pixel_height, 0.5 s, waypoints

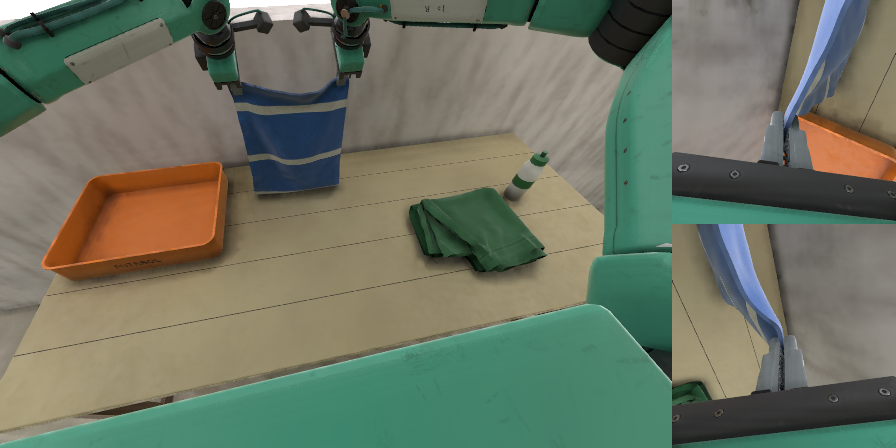R 12 269 651, -11 85 52, -17 -53 83, 3. L -227 270 604, -10 85 51, 18 52 -84, 3. Base. Head -12 52. Camera 658, 0 79 61, 100 0 0

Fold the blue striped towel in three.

R345113330495500499498 L243124330496500500499 B500500500
